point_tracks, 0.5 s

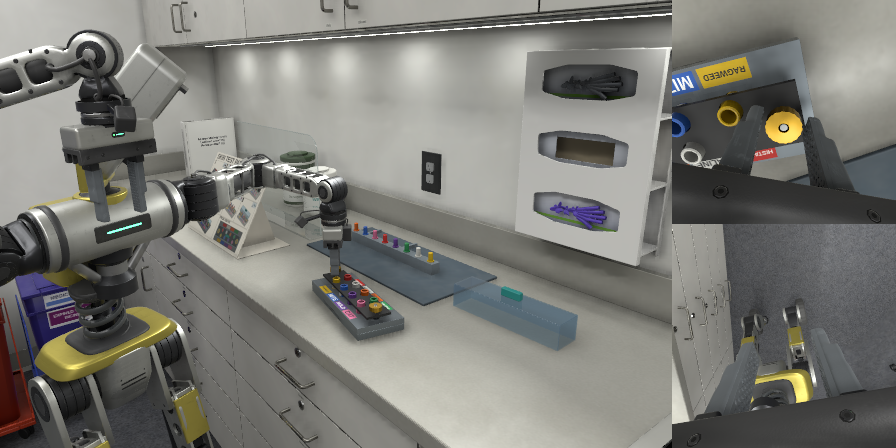R -306 -23 770, 4 95 31, -63 26 -73, 47. L -1 113 1411, 4 95 31, 8 -31 95, 36. Base. Camera 610, -4 -95 -31
0: (106.3, 122.2, 0.733)
1: (141.3, 201.6, 0.795)
2: (98.2, 212.7, 0.746)
10: (332.6, 222.4, 1.375)
11: (335.3, 262.1, 1.438)
12: (333.7, 270.3, 1.385)
base: (0.000, 0.000, 0.000)

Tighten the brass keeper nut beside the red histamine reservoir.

0: (106.3, 122.2, 0.733)
1: (141.3, 201.6, 0.795)
2: (98.2, 212.8, 0.746)
10: (332.6, 222.7, 1.373)
11: (325.9, 264.4, 1.426)
12: (343.4, 268.4, 1.395)
